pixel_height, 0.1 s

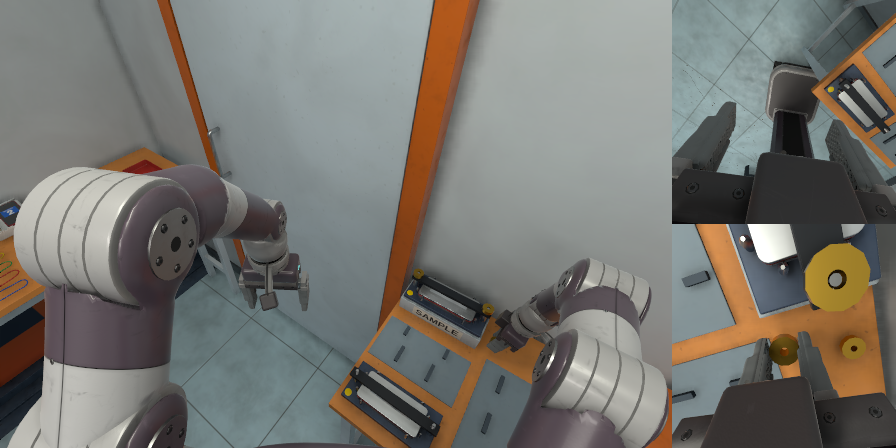R 427 838 417, -14 98 14, 68 -1 74, 29. L -116 572 371, 0 100 0, 100 0 -5, 94. Base. Camera 898, 0 69 72, 100 0 0

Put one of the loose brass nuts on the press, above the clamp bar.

R490347083499483500491 L278300326500500500500 B500500500
